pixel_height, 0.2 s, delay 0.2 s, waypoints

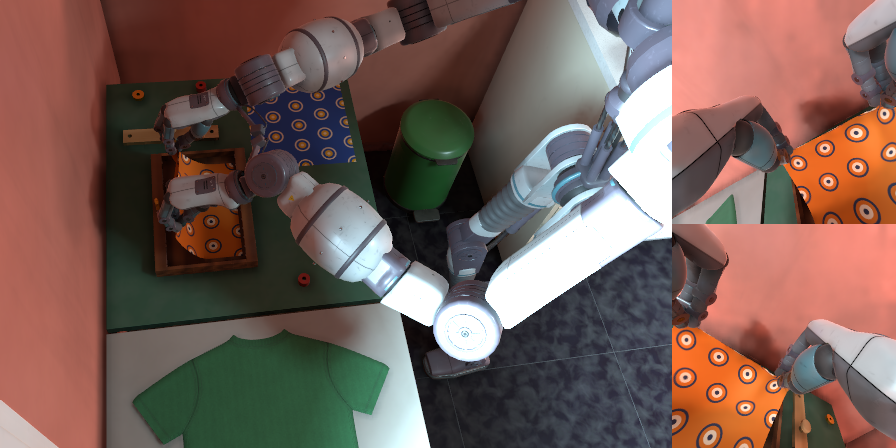R -223 1201 868, -34 94 -6, -93 -34 -15, 0, tips 19 51 154, 30 62 154, 3 62 155. L -194 1197 685, -33 94 -6, 93 34 15, 0, tips 19 -51 153, 30 -60 154, 5 -59 154. Base. Camera 1349, 9 86 50, 99 -11 0

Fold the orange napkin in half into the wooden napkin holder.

R163151127499499502500t508539481i498478489m504486493 L166223132500500502500t507465483i499522489m501512494 B500500500
